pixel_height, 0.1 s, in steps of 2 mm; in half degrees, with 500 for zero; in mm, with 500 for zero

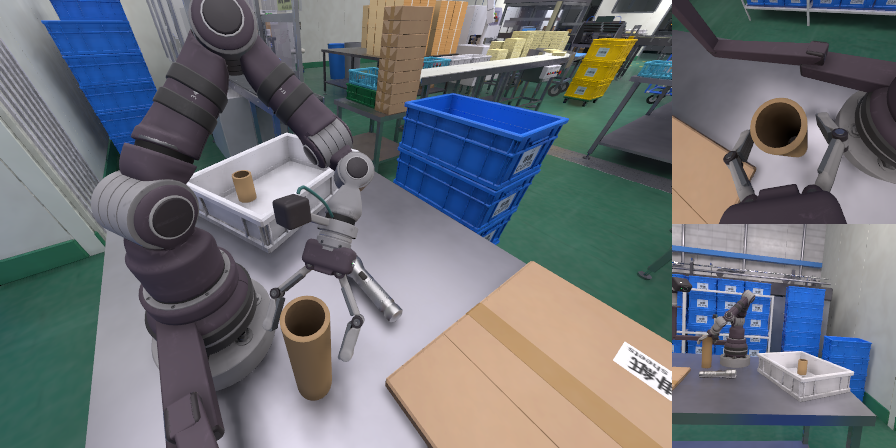R -31 262 128, -27 65 -71, -93 0 35, 76. Camera 1197, 0 64 77, 100 0 0

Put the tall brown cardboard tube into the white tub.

R306338466500500500500
